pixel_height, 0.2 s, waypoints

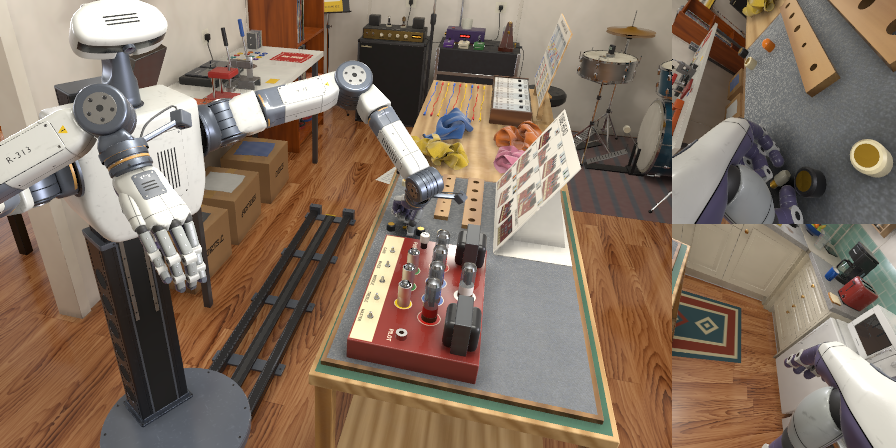R -226 452 650, 0 100 0, 70 0 -71, 96, tips 15 -12 123, 21 106 124, 4 106 125, -13 107 122, -28 104 102. L 210 779 1274, -16 99 1, -4 0 -100, 12, tips 17 -28 106, 18 -66 108, 6 -43 74, -10 -40 66, -21 -39 60. Base. Camera 788, 1 51 86, 100 -2 0

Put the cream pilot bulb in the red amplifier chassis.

R175258336 L407230008500500500493t500495500i500505500m500500499r500500501l500500500 B500500500
